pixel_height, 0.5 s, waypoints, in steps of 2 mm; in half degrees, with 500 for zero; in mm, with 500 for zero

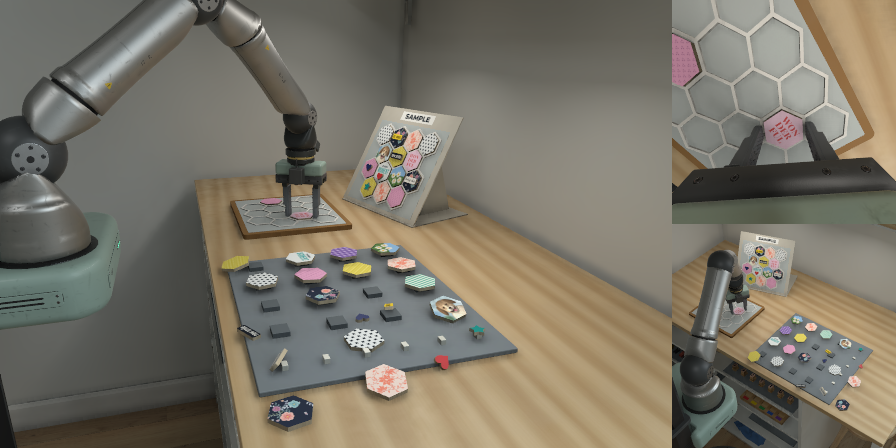R -81 383 1230, 0 100 0, 97 0 -23, 56. Camera 1230, 0 32 95, 100 0 0

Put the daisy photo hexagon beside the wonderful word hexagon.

R316198446500527500506
